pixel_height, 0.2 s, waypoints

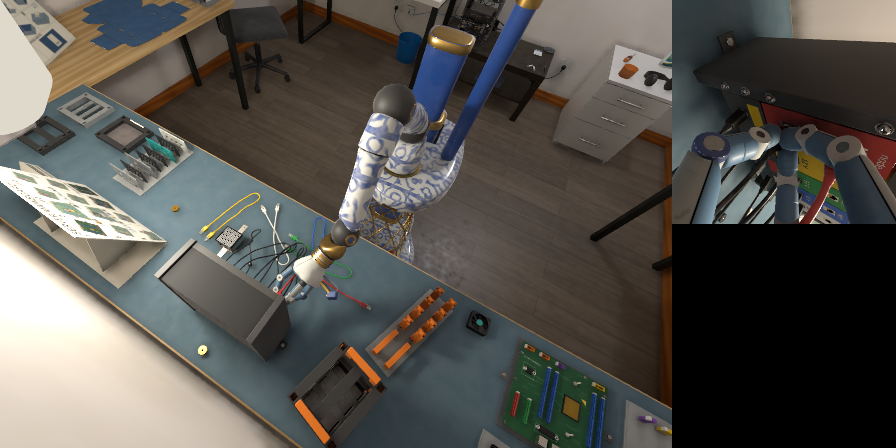R -90 825 259, -64 54 -55, -66 -75 5, 3, tips 0 -11 146, 4 2 144, -10 9 145. Base. Camera 953, 6 85 52, 100 -7 0

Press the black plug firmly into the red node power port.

R282298127501500500502t500518489i484493488m517482485 B500500500
